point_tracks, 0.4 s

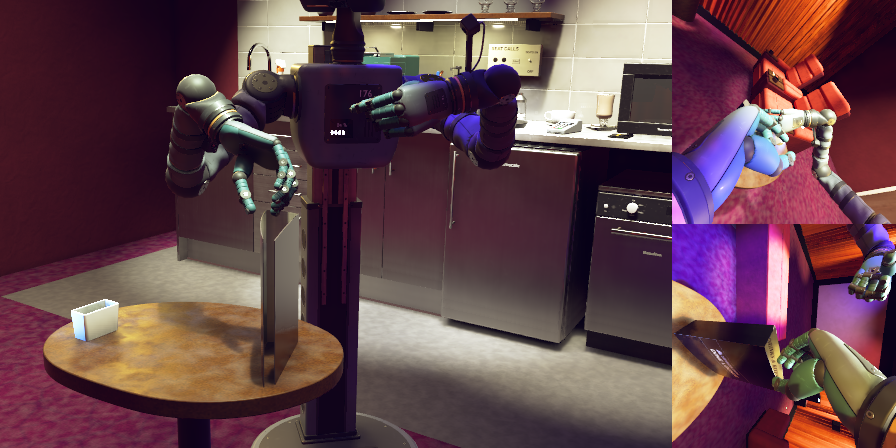R -110 -28 1067, 6 88 -46, 99 1 14, 22, tips 15 28 125, 21 65 126, 4 65 125, -12 65 122, -28 68 109. L 43 -189 1133, -86 6 51, 46 -33 82, 8, tips 15 -30 124, 15 -63 125, 6 -44 75, -10 -40 66, -21 -39 60. Camera 466, 2 -97 -23
0: (261.4, 138.8, 1.123)
1: (248.3, 204.6, 1.064)
2: (276.0, 204.9, 1.070)
3: (0.015, 0.028, 0.125)
4: (0.021, 0.065, 0.126)
5: (0.004, 0.065, 0.125)
6: (-0.012, 0.065, 0.122)
7: (-0.028, 0.068, 0.109)
10: (431.1, 93.6, 1.072)
11: (365.5, 103.7, 1.145)
12: (357.9, 107.1, 1.121)
13: (0.015, -0.030, 0.124)
14: (0.015, -0.063, 0.125)
15: (0.006, -0.044, 0.075)
16: (-0.010, -0.040, 0.066)
17: (-0.021, -0.039, 0.060)

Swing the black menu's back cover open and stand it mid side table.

0: (261.5, 158.3, 1.130)
1: (250.8, 224.7, 1.072)
2: (273.4, 224.9, 1.076)
3: (0.015, 0.033, 0.125)
4: (0.021, 0.060, 0.126)
5: (0.004, 0.061, 0.125)
6: (-0.012, 0.061, 0.122)
7: (-0.028, 0.064, 0.109)
10: (431.1, 93.6, 1.072)
11: (365.5, 103.7, 1.144)
12: (357.8, 107.2, 1.121)
14: (0.015, -0.064, 0.126)
